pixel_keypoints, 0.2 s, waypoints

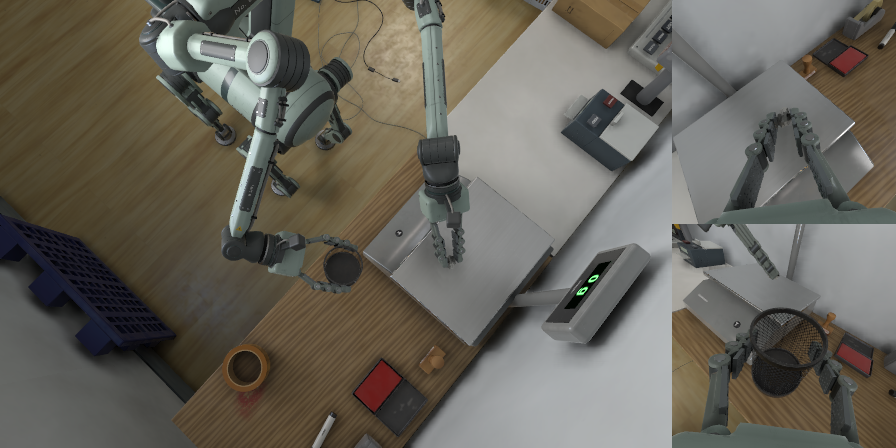R 22 93 928, 89 24 38, -17 96 -20, 76. L 240 65 911, 23 81 54, -95 31 -7, 20. Camera 1082, 0 -21 -98

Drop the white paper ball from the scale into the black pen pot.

R457546500511543496506584504 L598468455598544461607540459
